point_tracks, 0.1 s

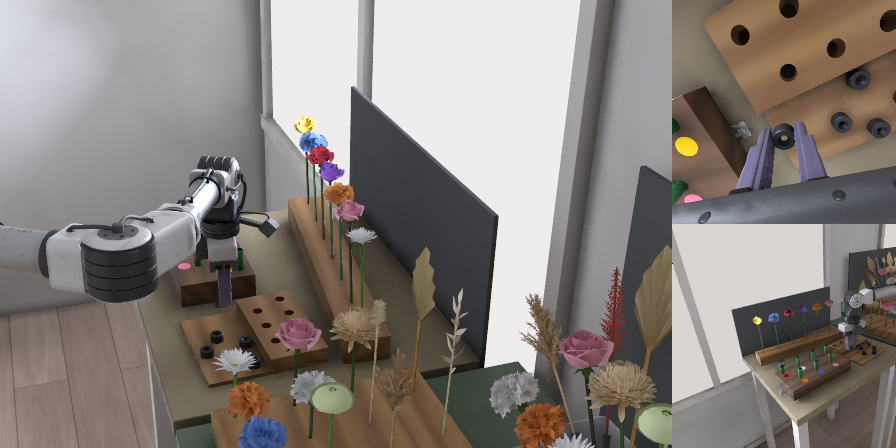R -195 120 1681, 0 89 46, 15 45 -88, 21. Camera 927, 1 -89 -45
0: (220.0, 230.8, 1.626)
1: (223.5, 285.4, 1.699)
2: (224.6, 297.6, 1.663)

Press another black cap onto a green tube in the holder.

0: (215.3, 205.8, 1.659)
1: (221.7, 263.1, 1.723)
2: (222.2, 268.6, 1.705)
